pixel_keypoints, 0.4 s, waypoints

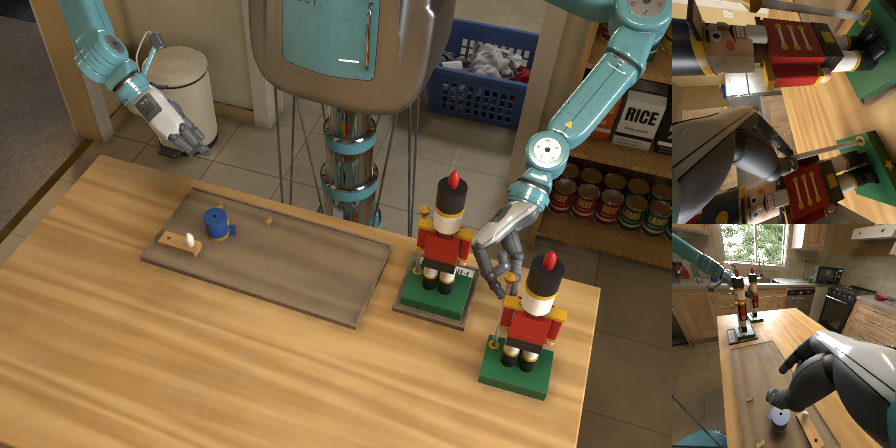R -242 -147 1306, 53 39 75, 39 67 -63, 17, tips 15 24 125, 15 70 126, 6 43 74. L 268 104 1148, 19 98 2, 96 -19 19, 0, tips 15 -35 124, 16 -54 126, 7 -44 64. Base. Camera 1972, -1 -68 -73

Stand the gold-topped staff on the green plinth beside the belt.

R318327500363367501369387499t500500500i500500500m500500500 L652489501672597501661601501t501494499i501506498m500500500
